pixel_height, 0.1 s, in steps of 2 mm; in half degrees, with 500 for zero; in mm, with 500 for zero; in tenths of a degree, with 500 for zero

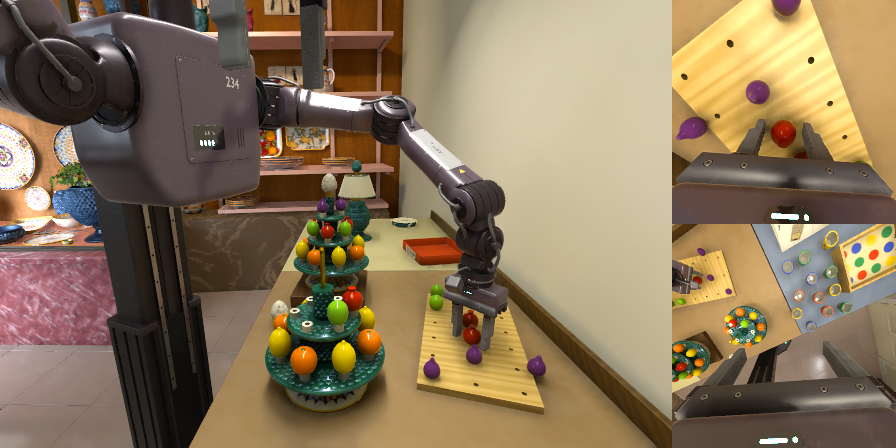R -46 -62 314, 0 100 0, -40 0 -92, 110. L 269 401 609, 0 100 0, -61 0 79, 52. Base. Camera 1290, -1 25 97, 100 2 0

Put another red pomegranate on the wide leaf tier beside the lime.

R280065676 L470335445500500500460 B500500500
